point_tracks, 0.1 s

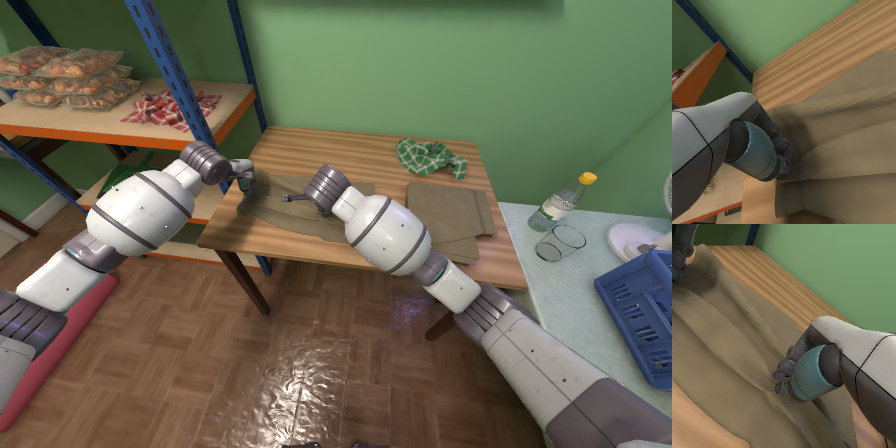R -36 -43 781, 0 59 81, 4 -81 59, 0, tips 20 50 154, 31 66 156, 5 60 153. L -295 -112 834, 0 58 81, -3 81 -58, 0, tips 18 -47 154, 29 -61 154, 4 -59 154. Base. Head 0 52. Camera 1386, 0 -62 -78
0: (322.4, 183.2, 0.684)
1: (323.6, 212.2, 0.775)
2: (324.0, 207.4, 0.787)
3: (0.020, 0.050, 0.154)
4: (0.031, 0.066, 0.156)
5: (0.005, 0.060, 0.153)
10: (239.1, 163.8, 0.736)
11: (249.5, 193.0, 0.828)
12: (250.9, 188.8, 0.839)
13: (0.018, -0.047, 0.154)
14: (0.029, -0.061, 0.154)
15: (0.004, -0.059, 0.154)
base: (0.000, 0.000, 0.000)
head: (0.001, 0.902)

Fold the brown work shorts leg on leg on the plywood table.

0: (322.2, 183.2, 0.672)
1: (323.5, 211.9, 0.766)
2: (323.9, 207.0, 0.777)
3: (0.026, 0.089, 0.135)
4: (0.028, 0.037, 0.142)
5: (0.007, 0.050, 0.148)
10: (237.7, 163.6, 0.726)
11: (248.7, 192.6, 0.820)
12: (250.0, 188.2, 0.831)
13: (0.026, -0.085, 0.136)
14: (0.029, -0.037, 0.143)
15: (0.007, -0.049, 0.148)
